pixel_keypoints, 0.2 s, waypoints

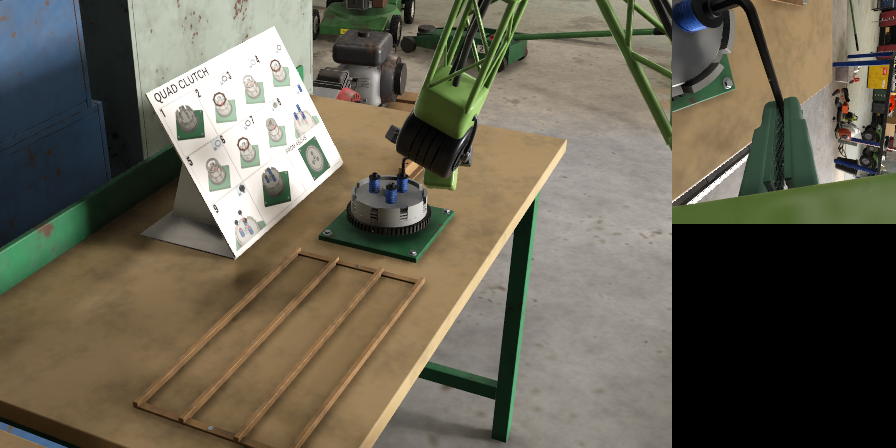R 193 -104 1559, 21 8 98, 12 -99 5, 4. Base. Camera 765, 1 -88 -47

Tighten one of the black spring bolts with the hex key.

R602393497611418497611402497 B500500500
